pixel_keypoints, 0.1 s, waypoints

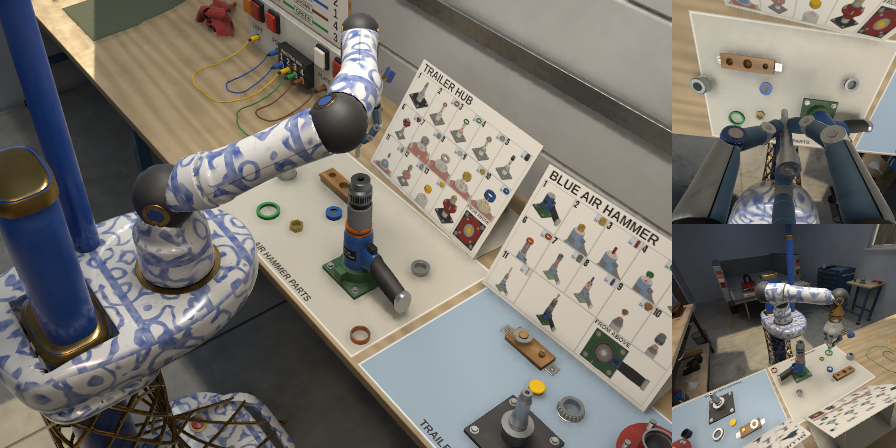R 47 -188 1630, 0 72 69, 22 68 -70, 6, tips 0 -9 145, 11 6 146, -10 5 147. Base. Camera 1231, 0 -73 -68

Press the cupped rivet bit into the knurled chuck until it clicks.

R524285432521352439524370431t500520487i471484478m531486477 B500499500
